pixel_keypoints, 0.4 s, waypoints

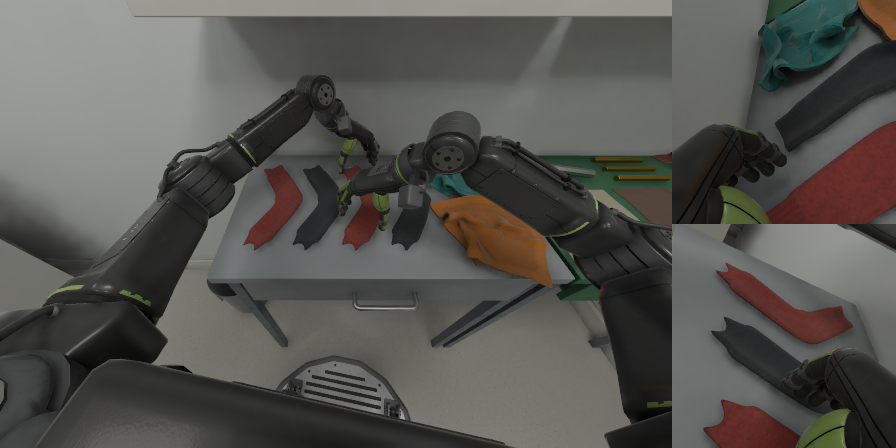R 59 -15 481, 0 64 77, -87 -38 31, 77, tips 15 3 126, 21 94 127, 4 97 126, -12 96 122, -28 97 106. L 61 -166 630, 1 64 77, -91 32 -26, 84, tips 15 3 125, 21 -96 125, 4 -96 126, -12 -97 121, -28 -97 106. Base. Head 10 50. Camera 1194, 0 -64 -77

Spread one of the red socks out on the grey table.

R530433544542508539505485532t500501499i500499499m500497500r500500500l500501500 L524354514503422510537408513t500501500i500500500m500499500r500499500l500500500 B500500500
